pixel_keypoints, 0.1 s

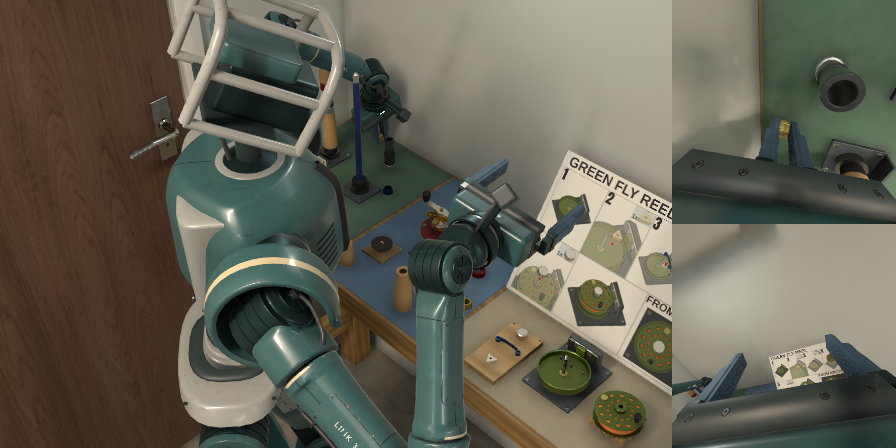R 264 -43 1231, 68 -45 58, 73 52 -44, 110. L 104 -210 2233, 12 55 82, -81 54 -25, 13. Base. Camera 1336, -4 -76 -65

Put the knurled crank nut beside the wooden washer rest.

R646512500 L538304493539358494546351493 B500500500
